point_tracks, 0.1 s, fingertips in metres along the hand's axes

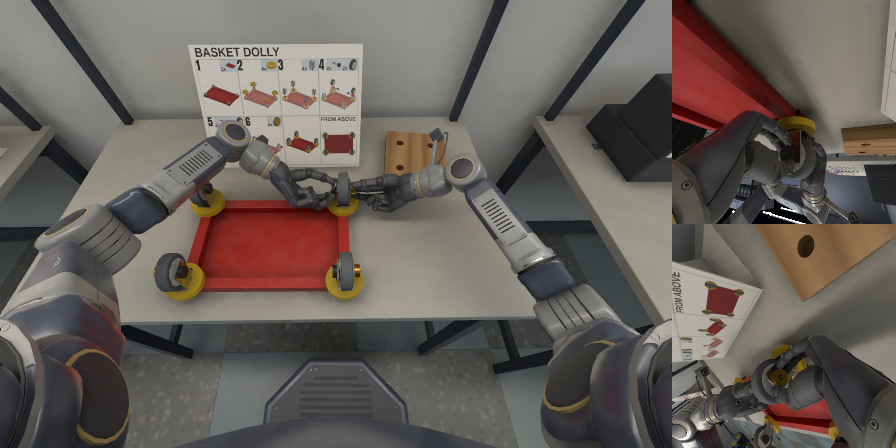R 48 -85 663, -100 1 0, 0 22 97, 27, tips 15 26 125, 23 68 125, 6 67 125, -10 43 56, -22 42 51. L -13 -86 663, 100 -1 1, 0 -85 -53, 18, tips 13 -30 124, 24 -63 125, 5 -64 125, -10 -43 56, -22 -41 51. Base. Head 0 57. Camera 598, 0 -54 -84
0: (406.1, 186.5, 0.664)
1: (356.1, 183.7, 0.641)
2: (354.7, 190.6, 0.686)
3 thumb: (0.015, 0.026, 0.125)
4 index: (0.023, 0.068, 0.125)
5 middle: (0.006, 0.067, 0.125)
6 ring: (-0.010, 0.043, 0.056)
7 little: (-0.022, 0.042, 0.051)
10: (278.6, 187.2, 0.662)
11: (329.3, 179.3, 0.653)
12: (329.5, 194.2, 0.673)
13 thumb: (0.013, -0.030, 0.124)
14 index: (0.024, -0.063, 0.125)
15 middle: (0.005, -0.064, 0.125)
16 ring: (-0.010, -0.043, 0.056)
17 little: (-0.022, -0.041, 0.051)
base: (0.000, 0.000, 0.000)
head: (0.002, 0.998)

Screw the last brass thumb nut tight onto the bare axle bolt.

0: (405.4, 186.5, 0.663)
1: (355.3, 187.4, 0.644)
2: (354.1, 186.7, 0.683)
3 thumb: (0.015, 0.031, 0.124)
4 index: (0.024, 0.066, 0.125)
5 middle: (0.006, 0.065, 0.125)
6 ring: (-0.010, 0.040, 0.066)
7 little: (-0.021, 0.040, 0.060)
10: (278.8, 187.6, 0.664)
11: (329.4, 182.0, 0.661)
12: (329.6, 192.0, 0.667)
13 thumb: (0.016, -0.045, 0.120)
14 index: (0.023, -0.056, 0.123)
15 middle: (0.005, -0.057, 0.123)
17 little: (-0.021, -0.041, 0.051)
